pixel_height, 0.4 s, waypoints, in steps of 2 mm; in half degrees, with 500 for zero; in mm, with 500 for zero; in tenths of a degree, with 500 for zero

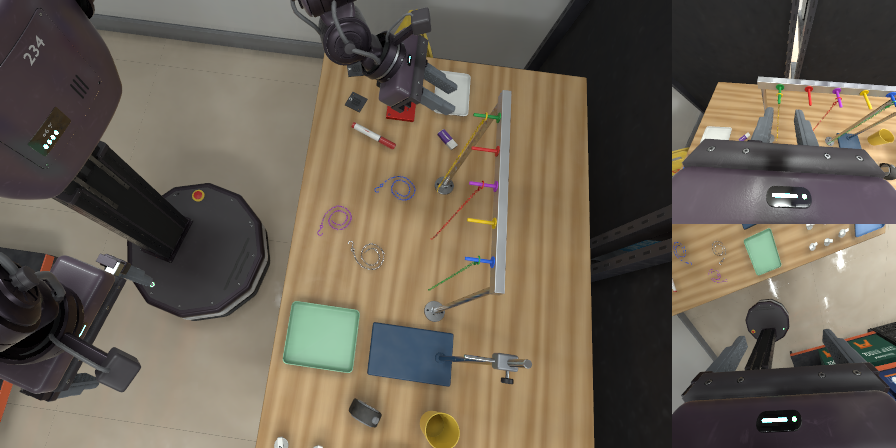R -243 509 24, 0 100 0, -37 0 -93, 110. L 191 630 400, 83 55 -13, -16 0 -99, 30. Base. Camera 1873, 1 96 28, 100 -1 0

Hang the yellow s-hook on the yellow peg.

R112327682500500500500 L450098616499499494500 B500500500
